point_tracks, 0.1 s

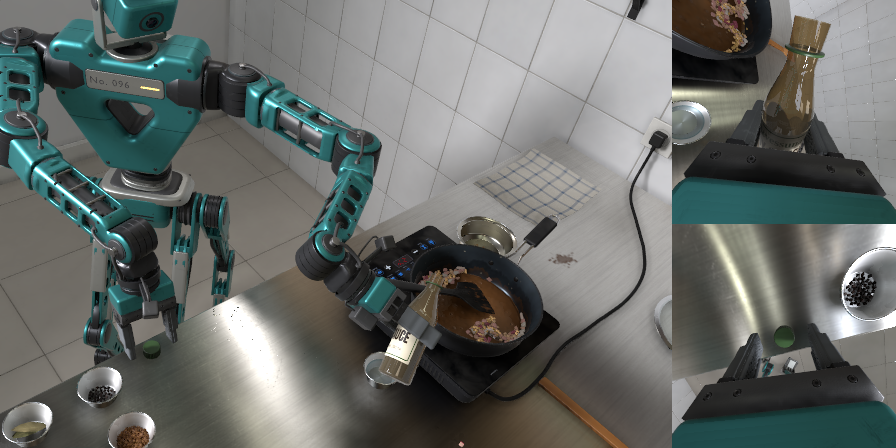R -323 206 1123, -1 86 51, -81 29 -51, 65. L 136 178 1014, 77 62 16, 29 -12 -95, 54. Camera 1838, 14 -75 -65
0: (139.8, 284.8, 1.062)
1: (172.7, 331.4, 1.144)
2: (126.5, 350.2, 1.101)
10: (363.3, 289.5, 0.996)
11: (431.3, 336.6, 0.979)
12: (411.7, 334.3, 1.050)

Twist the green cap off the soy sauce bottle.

0: (135.7, 269.4, 1.053)
1: (170.7, 316.9, 1.137)
2: (120.7, 336.6, 1.090)
10: (394.9, 284.2, 1.000)
11: (459.6, 329.0, 1.008)
12: (432.6, 328.0, 1.067)
